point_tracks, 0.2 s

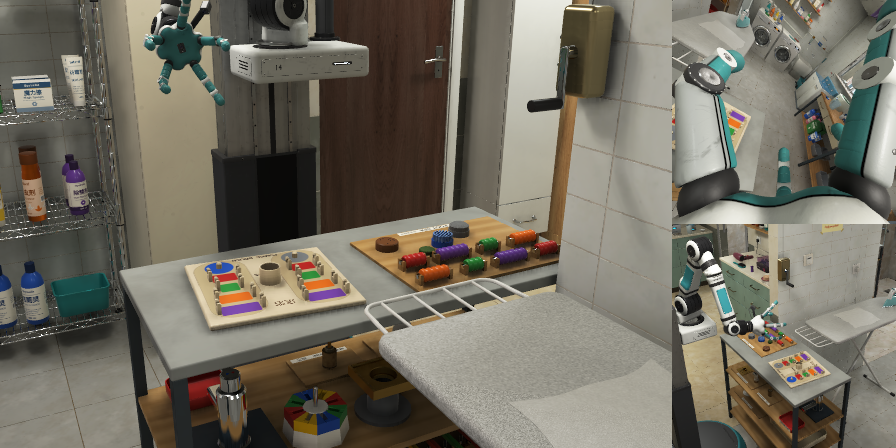R -298 -336 1403, 35 45 -82, -92 35 -19, 138, tips 0 -77 147, 113 -37 129, 45 62 147, -45 62 147, -113 -37 129. Base. Camera 598, 0 -94 -34
0: (178.0, 42.8, 1.502)
1: (224.7, 45.2, 1.418)
2: (149.7, 68.9, 1.387)
3: (0.000, -0.077, 0.147)
4: (0.113, -0.037, 0.129)
5: (0.045, 0.062, 0.147)
6: (-0.045, 0.062, 0.147)
7: (-0.113, -0.037, 0.129)
base: (0.000, 0.000, 0.000)

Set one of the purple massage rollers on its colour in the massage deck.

0: (182.2, 37.8, 1.489)
1: (233.3, 44.2, 1.423)
2: (167.8, 67.4, 1.380)
3: (0.000, -0.072, 0.147)
4: (0.113, -0.036, 0.129)
5: (0.039, 0.054, 0.147)
6: (-0.039, 0.054, 0.147)
7: (-0.113, -0.036, 0.129)
